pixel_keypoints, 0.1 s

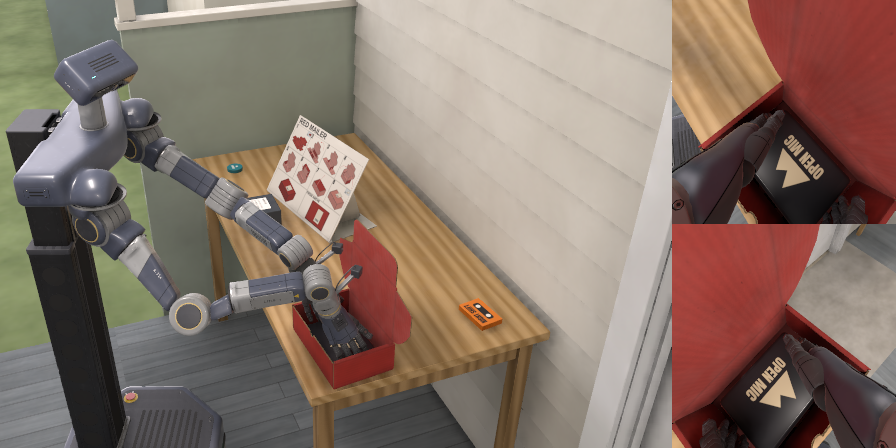R 14 272 1893, -11 26 96, 59 79 -14, 30, tips 55 104 74, 27 143 97, 4 155 100, -18 147 95, -40 122 86. L 1 257 1917, 46 89 -6, 6 -10 -99, 29, tips 56 -104 74, 27 -143 97, 4 -153 102, -18 -144 98, -40 -123 85. Base. Camera 2085, 0 -85 -52

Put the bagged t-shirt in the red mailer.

R509651505499649504508668505t500500500i500500500m500497503r501496505l500501499 L479589502500650504499649499t501500499m500500500r501503502l500500500 B500500500
